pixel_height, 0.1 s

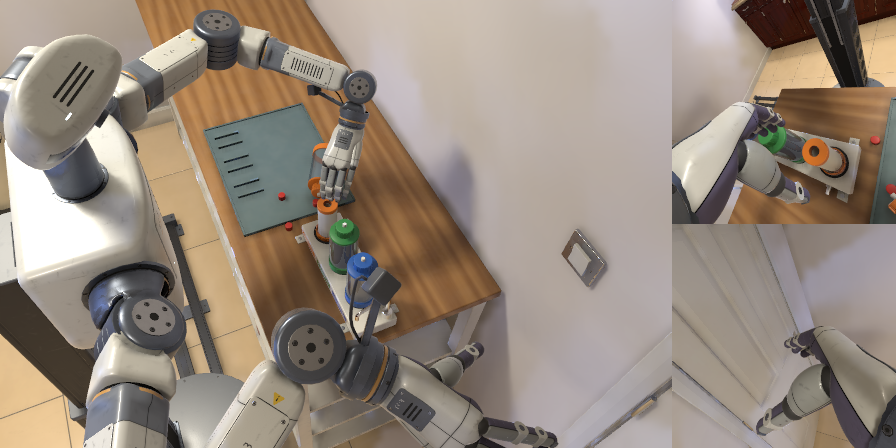R 184 603 218, 81 48 33, 43 -12 -90, 96, tips 15 -12 123, 21 106 124, 4 106 125, -13 107 122, -28 104 102. L 5 1030 881, 0 100 0, 37 0 93, 90, tips 15 5 125, 21 -99 125, 4 -99 125, -13 -100 122, -28 -100 105. Base. Camera 1269, 1 81 59, 100 -1 0

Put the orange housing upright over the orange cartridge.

R506393666 L332172235500479499501t500500500i500500500m500500500r500500500l500500500 B500500500
